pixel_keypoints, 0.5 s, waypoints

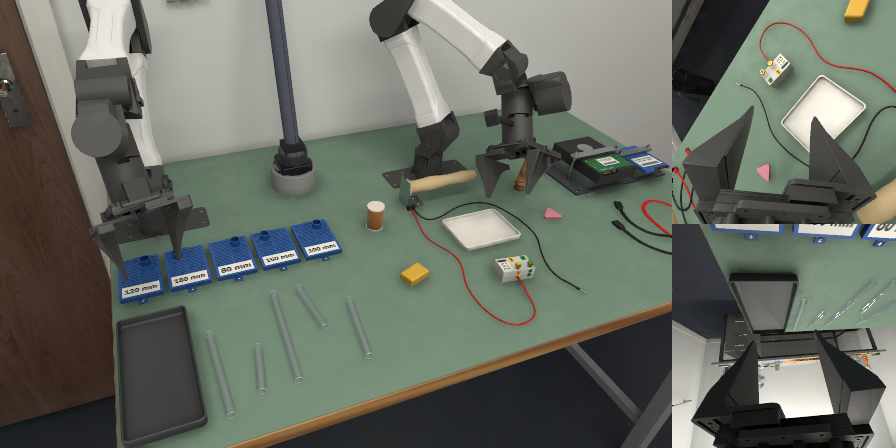R -271 58 753, 32 94 6, 81 -31 49, 75. L 316 -63 946, -1 100 -8, -70 5 71, 75. Camera 618, 2 -80 -60

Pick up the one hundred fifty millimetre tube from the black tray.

R326476496330603520369585488
